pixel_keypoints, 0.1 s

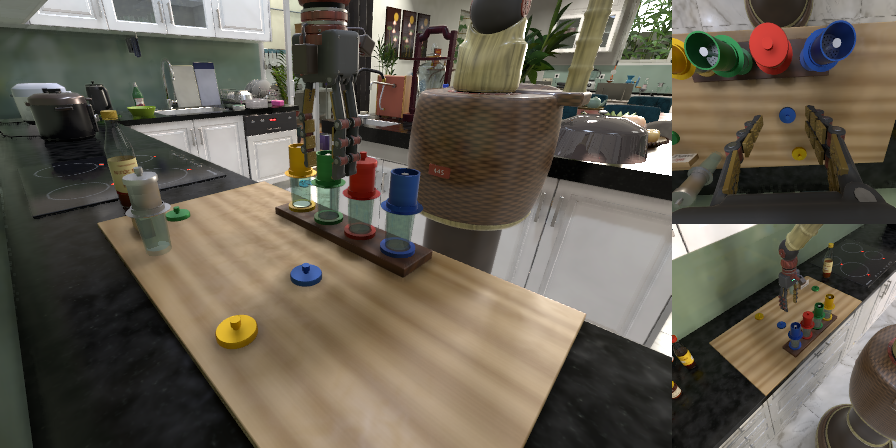R -16 -104 525, 0 90 44, 69 31 -65, 69. Camera 341, 1 -90 -43

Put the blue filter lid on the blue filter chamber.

R473322478458432480494451478
